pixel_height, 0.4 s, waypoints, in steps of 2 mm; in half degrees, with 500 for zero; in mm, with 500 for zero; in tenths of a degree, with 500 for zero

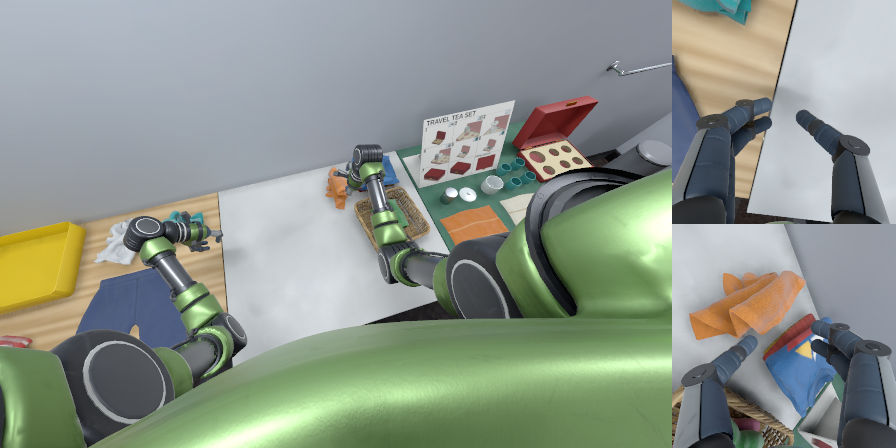R 55 776 586, -16 79 60, 15 -58 80, 59, tips 0 -39 146, 12 37 146, -12 38 147. L -450 774 300, -4 99 14, 90 -3 44, 26, tips 0 22 146, 12 -21 147, -12 -21 147. Base. Camera 1682, 0 90 44, 100 0 0

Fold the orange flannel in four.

R347179440515460476501t500499500i500500500m500500500 L210242454500500500501t500500500i500500500m500500500 B500500500
